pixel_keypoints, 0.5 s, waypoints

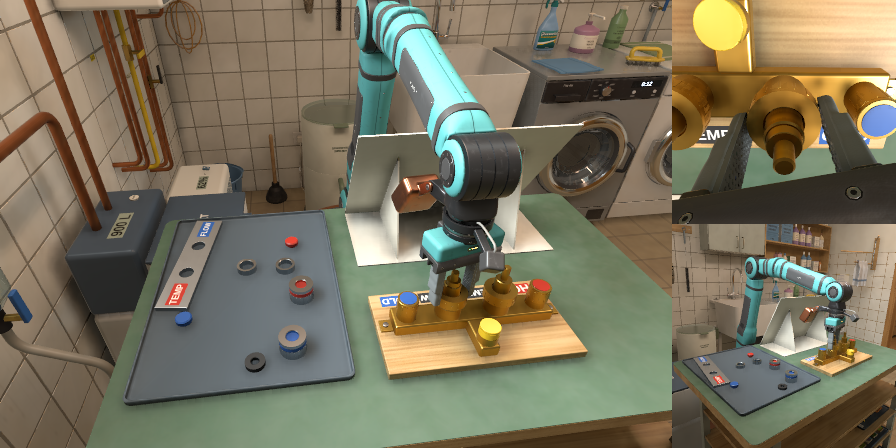R 185 108 669, 0 82 58, -93 21 -29, 51. Base. Camera 1392, 0 -82 -58

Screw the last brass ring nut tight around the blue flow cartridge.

R626509500635589504590611496 B500500500
